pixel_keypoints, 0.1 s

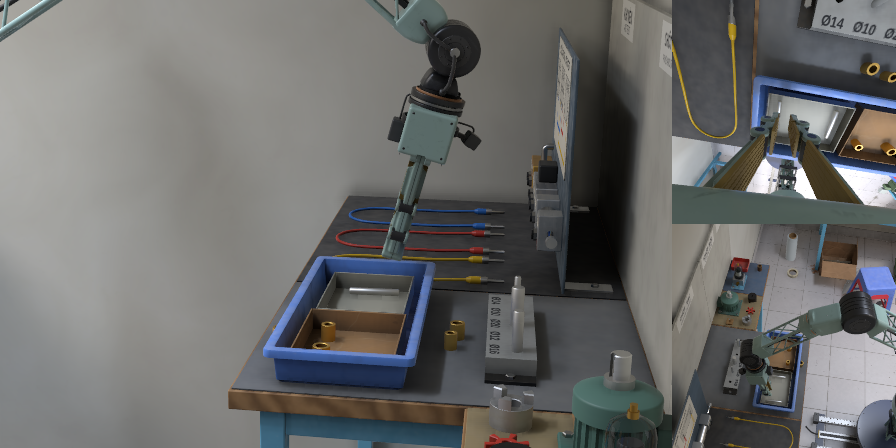R 100 32 1884, -25 92 28, -11 26 -96, 20. Camera 609, 1 -97 -25

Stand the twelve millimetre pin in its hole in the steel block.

R579437507551526507549535507
